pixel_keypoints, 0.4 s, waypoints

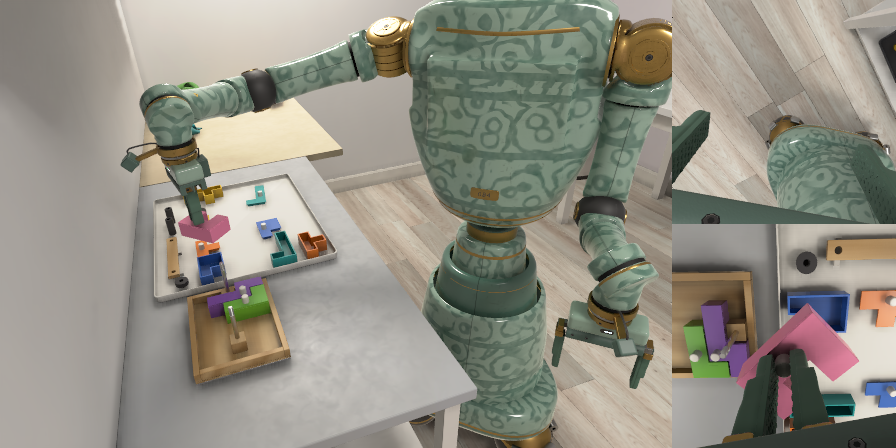R -272 -16 925, 9 85 51, -50 -41 76, 11. L 447 251 824, 7 86 51, -89 -17 43, 110. Base. Camera 1373, -7 -86 -51

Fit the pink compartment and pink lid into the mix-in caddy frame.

R329430410346525418350516412 L770635500715697500798731500 B500500500
